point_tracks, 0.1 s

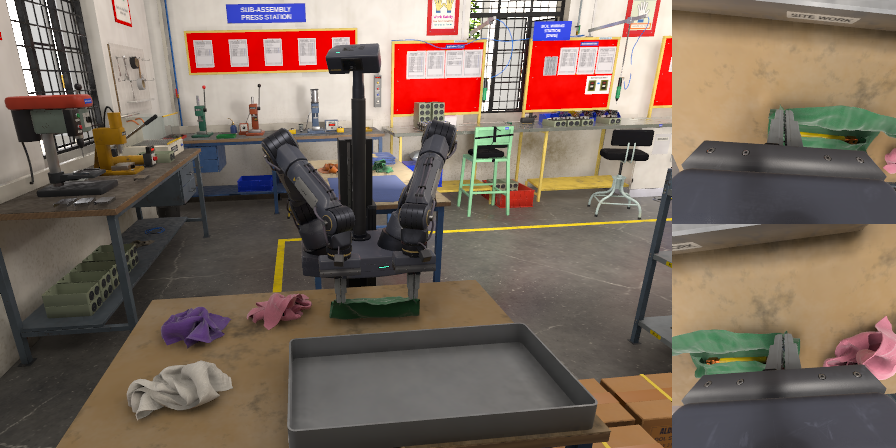R 13 204 1202, 3 96 28, -100 5 -6, 2. L 215 194 1213, 3 96 28, -100 5 -6, 2. Base. Camera 665, -3 -95 -32
0: (338.4, 256.0, 1.168)
1: (343.8, 296.3, 1.203)
2: (335.9, 296.8, 1.202)
10: (412.9, 252.1, 1.179)
11: (408.0, 292.7, 1.212)
12: (415.8, 292.2, 1.214)
base: (0.000, 0.000, 0.000)

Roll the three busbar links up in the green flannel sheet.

0: (336.9, 247.6, 1.204)
1: (342.8, 288.3, 1.229)
2: (334.2, 288.9, 1.228)
10: (409.2, 243.9, 1.215)
11: (404.8, 284.8, 1.239)
12: (413.5, 284.3, 1.240)
